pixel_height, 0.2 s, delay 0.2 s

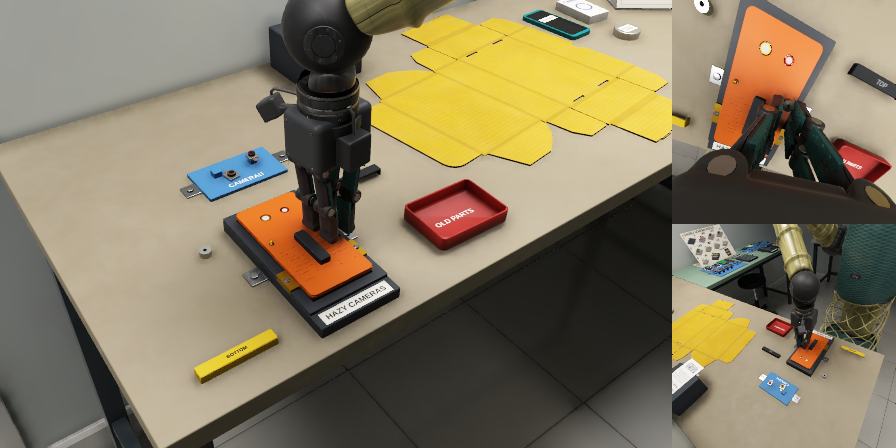R -3 489 597, 1 100 0, 72 -1 69, 14. Base. Camera 536, 1 64 77, 100 -1 0

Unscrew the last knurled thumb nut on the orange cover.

R330213049500460500495 B500500500
